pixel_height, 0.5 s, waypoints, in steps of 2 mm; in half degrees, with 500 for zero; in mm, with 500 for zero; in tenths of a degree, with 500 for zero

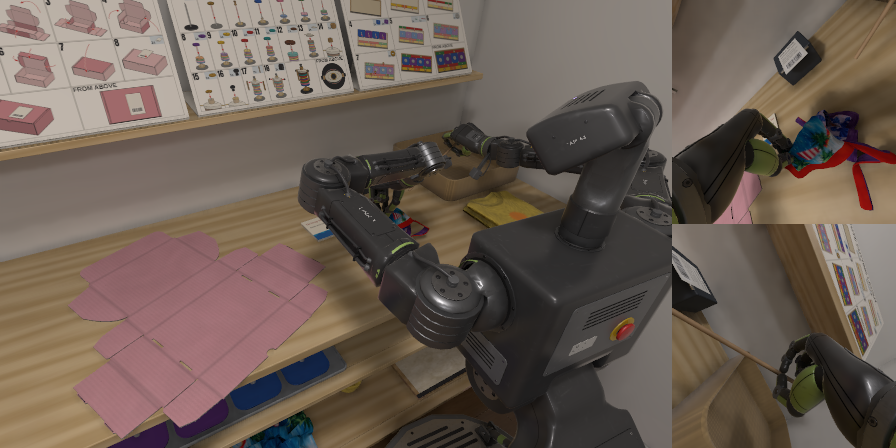R 377 547 1235, -14 63 77, -67 -63 39, 0, tips 20 36 107, 21 52 108, 7 45 63, -10 42 56, -22 42 51. L 144 614 949, -12 99 -9, 61 0 -79, 0, tips 14 -38 124, 23 -49 125, 6 -50 125, -10 -43 56, -22 -42 51. Base. Camera 1466, 1 57 82, 100 -2 0

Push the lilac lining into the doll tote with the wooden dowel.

R450146459500500500500t502508496i499492495m500500500r500500500l500500500 L370232400506497492500t507456474i493521488m498520487r500500500l501500500
